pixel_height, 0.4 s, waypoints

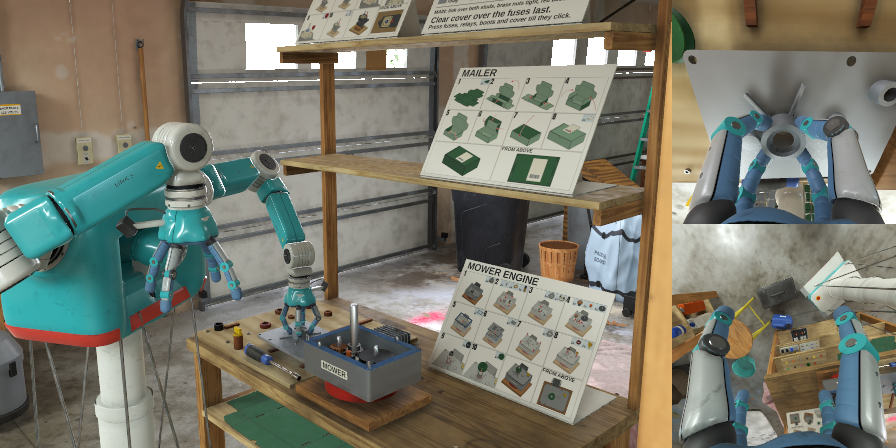R -220 307 981, 1 100 0, 32 -1 95, 126, tips 0 -73 123, 72 0 123, 0 72 123, -72 0 123. L -109 680 1780, -1 100 0, 100 1 -7, 38, tips 0 25 123, 26 0 123, 0 -27 122, -26 0 122. Base. Camera 751, 0 21 98, 100 2 0

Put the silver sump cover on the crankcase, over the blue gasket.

R191288444i500500500r500500500 L298277218499500499485t500473485i466500479m500535480r533500480 B500500500
